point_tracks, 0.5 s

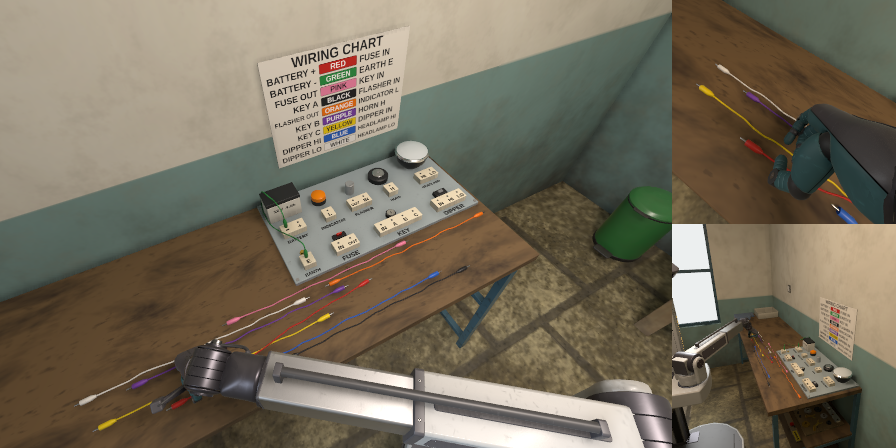R -321 364 749, -12 83 55, -59 -50 63, 5, tips 18 31 104, 18 65 105, 7 36 87, -9 32 78, -18 32 70. Base. Camera 841, -3 -65 -76
0: (184.7, 352.9, 0.684)
1: (193.0, 390.4, 0.742)
2: (189.4, 381.5, 0.757)
3: (0.018, 0.031, 0.104)
4: (0.018, 0.065, 0.105)
5: (0.007, 0.036, 0.087)
6: (-0.009, 0.032, 0.078)
7: (-0.018, 0.032, 0.070)
base: (0.000, 0.000, 0.000)

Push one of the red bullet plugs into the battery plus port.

0: (187.8, 359.9, 0.695)
1: (193.4, 397.2, 0.751)
2: (190.2, 388.1, 0.766)
4: (0.018, 0.065, 0.106)
5: (0.007, 0.036, 0.086)
6: (-0.009, 0.032, 0.077)
